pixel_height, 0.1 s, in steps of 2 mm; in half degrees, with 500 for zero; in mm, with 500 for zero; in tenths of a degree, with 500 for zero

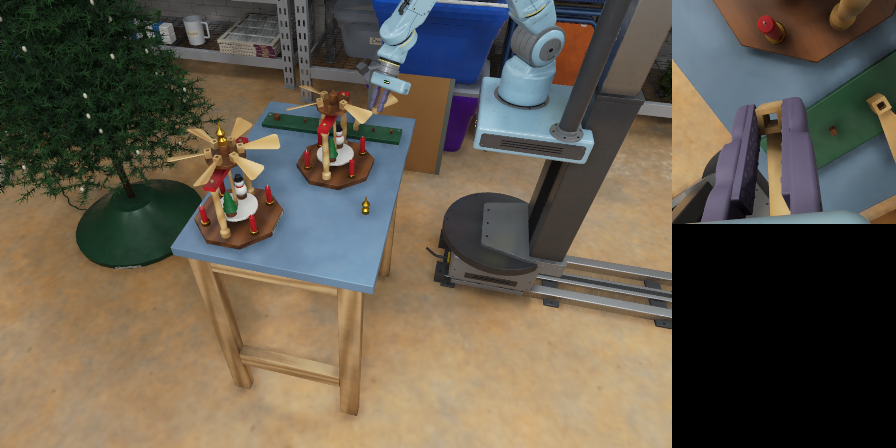R 97 679 1149, -31 87 -39, -77 0 64, 14. Base. Camera 1580, -1 71 71, 100 2 0

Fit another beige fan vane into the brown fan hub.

R368098465501518499486 B500500500
